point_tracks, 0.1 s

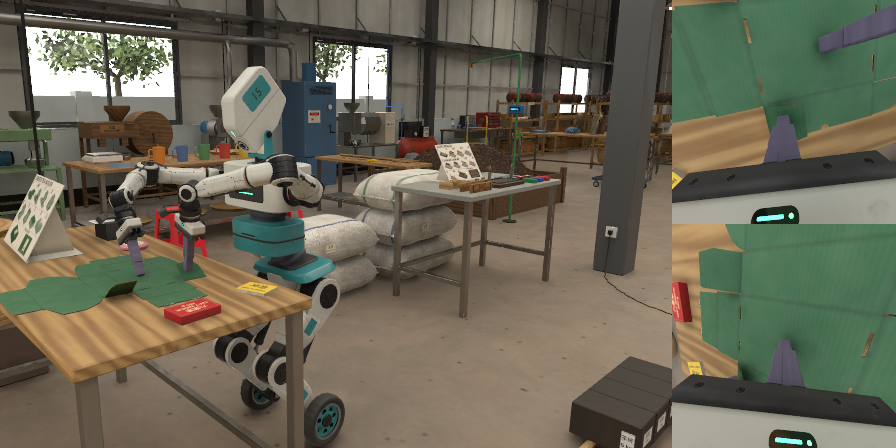R -638 157 1829, 32 93 -20, -56 35 75, 0. L -479 137 1821, -13 92 36, -61 -36 71, 0. Base. Camera 556, 0 -98 -21
0: (130.0, 236.8, 1.853)
1: (140.0, 270.2, 1.821)
2: (138.1, 272.0, 1.836)
10: (188.4, 231.4, 1.777)
11: (185.8, 264.1, 1.828)
12: (188.4, 266.7, 1.814)
base: (0.000, 0.000, 0.000)

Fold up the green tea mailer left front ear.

0: (130.8, 238.8, 1.853)
1: (141.1, 272.3, 1.823)
2: (139.2, 274.0, 1.838)
10: (185.3, 234.0, 1.796)
11: (184.5, 268.1, 1.838)
12: (187.1, 270.1, 1.823)
base: (0.000, 0.000, -0.001)
